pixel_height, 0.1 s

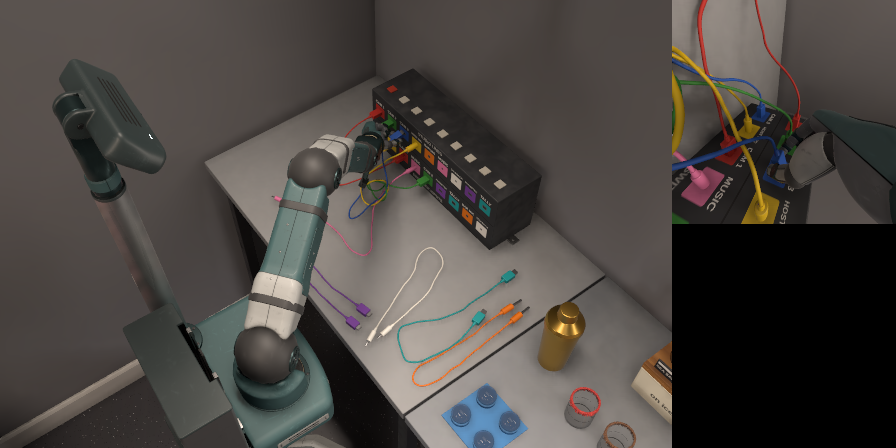R 74 1362 1361, 73 53 43, -50 -1 87, 6, tips 17 31 124, 16 61 125, 7 45 63. Base. Camera 1497, -5 78 62, 100 6 0

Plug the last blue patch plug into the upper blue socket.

R395136137502499496494t500517495i503485494m500500501 B500500500
